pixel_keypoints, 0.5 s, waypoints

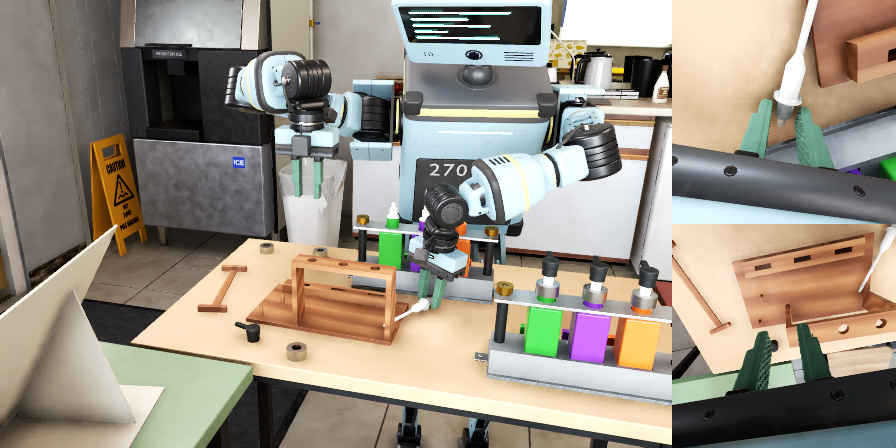R -54 -63 1129, 0 94 34, 96 9 -25, 27. L 192 152 1212, -8 90 43, -69 -36 63, 25. Base. Camera 576, 0 -94 -34

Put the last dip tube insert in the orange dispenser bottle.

L601531499587605493595611505 B500500500
